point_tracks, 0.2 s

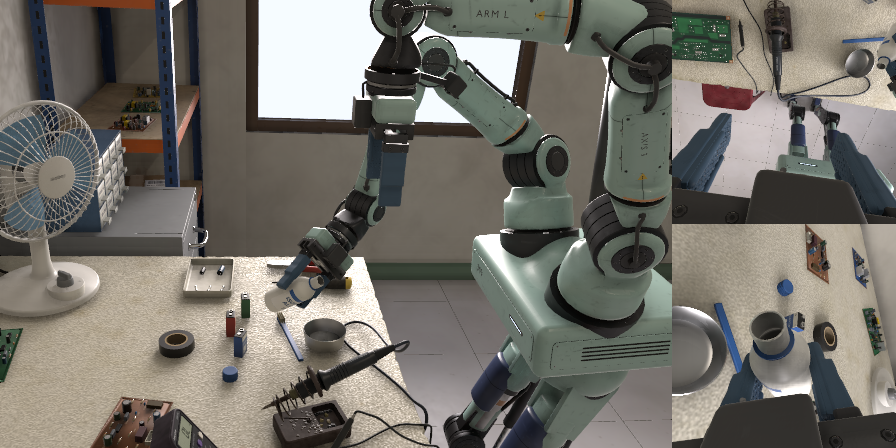R -78 126 1179, -61 72 -33, -60 -69 -40, 43. L 63 -56 859, -5 91 40, -10 -40 91, 94. Camera 686, 5 -91 -40
0: (332.6, 243.7, 1.219)
1: (303.7, 302.3, 1.191)
2: (282.0, 280.0, 1.166)
10: (389.6, 92.7, 0.811)
11: (375.2, 167.8, 0.911)
12: (389.5, 197.2, 0.807)

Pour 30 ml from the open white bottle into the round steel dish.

0: (328.0, 249.9, 1.221)
1: (294.5, 305.3, 1.195)
2: (280.7, 287.8, 1.163)
10: (389.6, 92.7, 0.810)
11: (375.2, 167.7, 0.910)
12: (389.5, 197.2, 0.807)
